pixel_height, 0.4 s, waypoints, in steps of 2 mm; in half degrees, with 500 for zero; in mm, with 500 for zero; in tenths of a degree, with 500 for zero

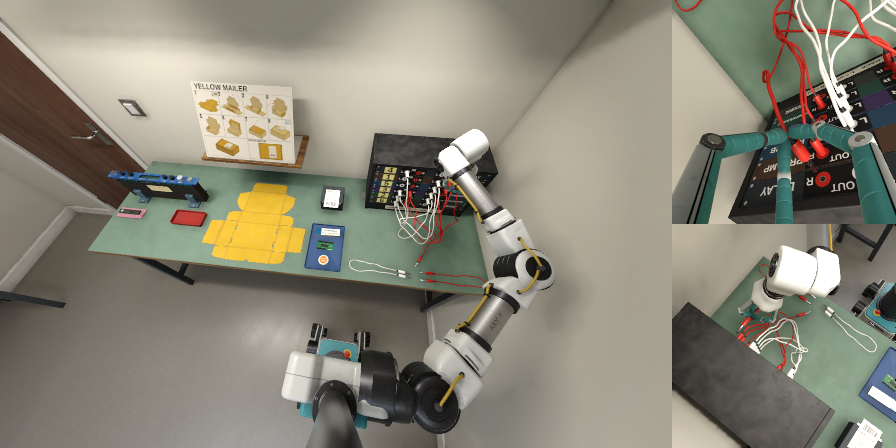R 498 727 579, 36 92 16, -37 -1 93, 0, tips 0 -2 199, 9 6 199, -4 3 201. Base. Camera 1858, 0 86 50, 100 0 0

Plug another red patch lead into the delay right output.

R458190566502501499543t500526488i470482485m535479480 B500500500
